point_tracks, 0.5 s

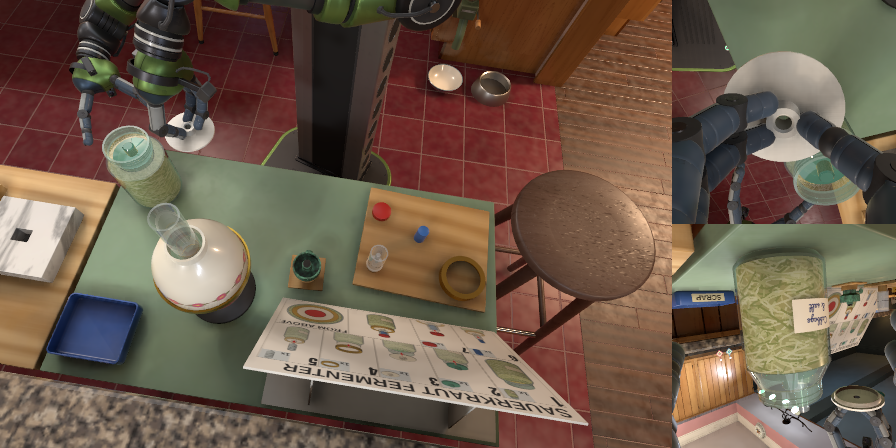R -450 -211 828, 48 88 1, 85 -47 26, 126, tips 0 -75 146, 12 74 147, -12 74 147. L -250 -166 657, -5 41 91, -52 77 -38, 12, tips 0 17 145, 12 -12 146, -12 -12 146. Base. Camera 1534, 6 -41 -91
0: (94.0, 72.9, 0.827)
1: (86.7, 137.2, 0.809)
2: (155.1, 109.4, 0.847)
3: (0.000, -0.075, 0.146)
4: (0.012, 0.074, 0.147)
5: (-0.012, 0.074, 0.147)
10: (160.2, 68.6, 0.548)
11: (179.4, 130.2, 0.651)
12: (192.0, 117.4, 0.663)
13: (0.000, 0.017, 0.145)
14: (0.012, -0.012, 0.146)
15: (-0.012, -0.012, 0.146)
base: (0.000, 0.000, 0.000)

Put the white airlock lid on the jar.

0: (93.9, 73.0, 0.827)
1: (86.6, 137.2, 0.809)
2: (155.0, 109.5, 0.847)
10: (81.3, 75.7, 0.564)
11: (114.1, 131.7, 0.670)
12: (123.3, 124.3, 0.677)
13: (0.000, 0.007, 0.141)
14: (0.012, -0.005, 0.143)
15: (-0.012, -0.005, 0.143)
